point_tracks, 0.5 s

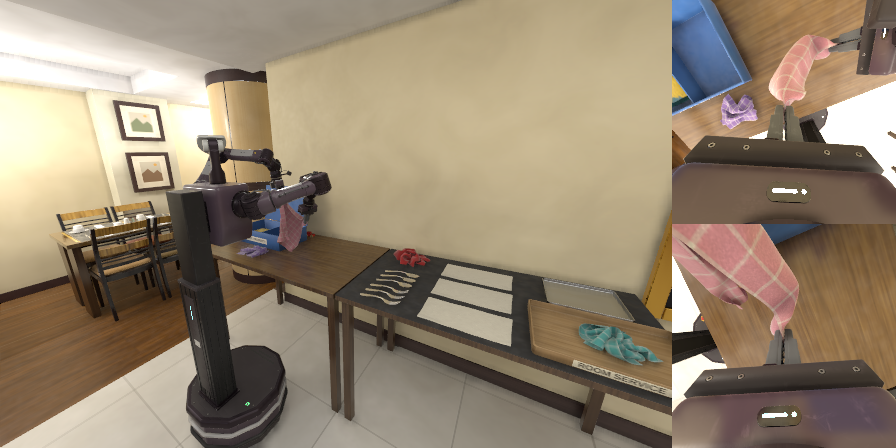R -187 -15 1578, -18 82 54, 78 -22 59, 2. L -342 -155 1579, 13 94 32, 47 23 -85, 3. Base. Camera 656, -3 -96 -26
0: (307.3, 203.9, 1.513)
1: (303.4, 221.0, 1.571)
2: (306.4, 220.2, 1.584)
10: (275.9, 178.9, 1.540)
11: (280.5, 198.4, 1.569)
12: (279.5, 197.8, 1.589)
base: (0.000, 0.000, 0.000)

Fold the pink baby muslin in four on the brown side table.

0: (307.9, 200.0, 1.494)
1: (306.0, 219.1, 1.537)
2: (308.0, 218.1, 1.553)
10: (272.7, 185.1, 1.510)
11: (276.7, 205.0, 1.533)
12: (276.1, 204.3, 1.556)
